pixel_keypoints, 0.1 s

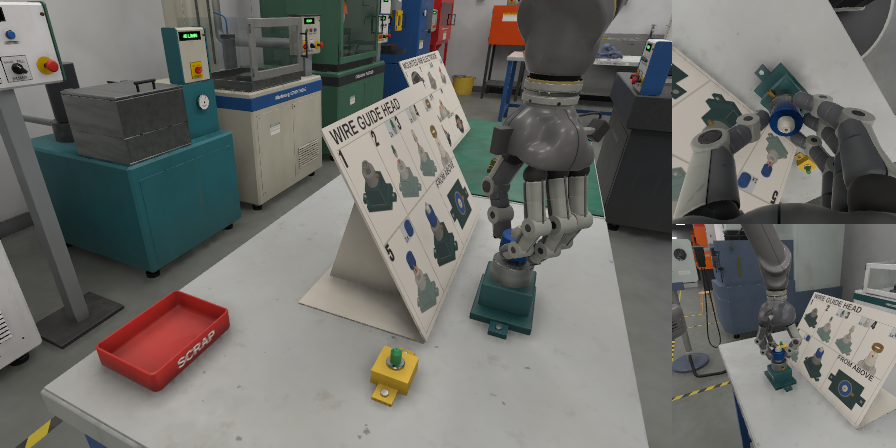R 247 16 564, 0 89 46, 29 44 -85, 45, tips 0 -32 175, 30 20 176, 0 37 179, -30 21 176. Base. Camera 1236, 0 -89 -46

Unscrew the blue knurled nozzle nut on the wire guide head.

R700388500674497511687538487t500490500i500516502m500503499r500515502 B500500500
